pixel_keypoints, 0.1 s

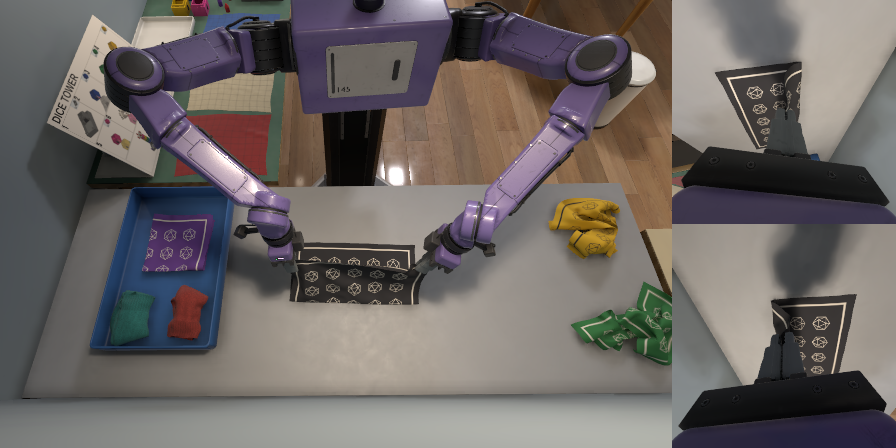R -109 101 871, 12 61 78, -3 -79 62, 6. L 212 103 866, -34 52 79, -25 76 -60, 2. Base. Camera 1757, -1 -42 -91

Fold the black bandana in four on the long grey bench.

R446502554457554541457545537 L610511553582554542583547537
